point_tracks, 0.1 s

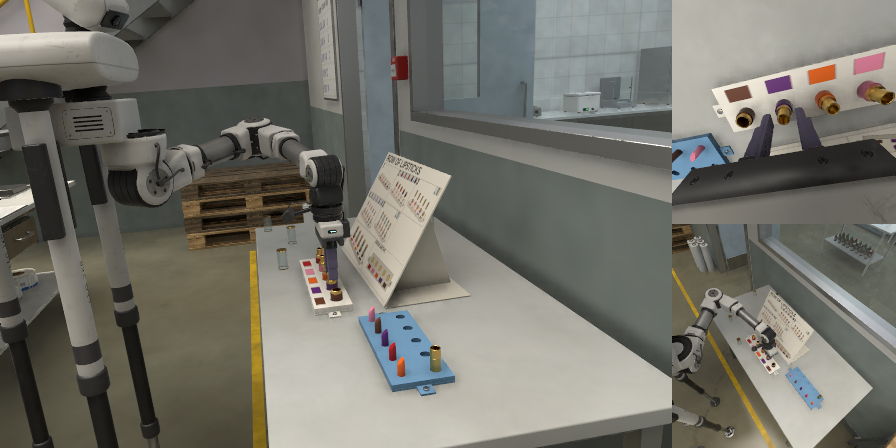R -10 104 1162, 7 96 26, -17 -25 95, 32. Base. Camera 459, -7 -96 -26
0: (326.7, 217.9, 1.131)
1: (332.5, 274.2, 1.137)
2: (328.8, 266.4, 1.187)
base: (0.000, 0.000, 0.000)

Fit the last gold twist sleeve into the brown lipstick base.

0: (328.8, 209.3, 1.111)
1: (334.7, 266.6, 1.118)
2: (330.9, 259.0, 1.167)
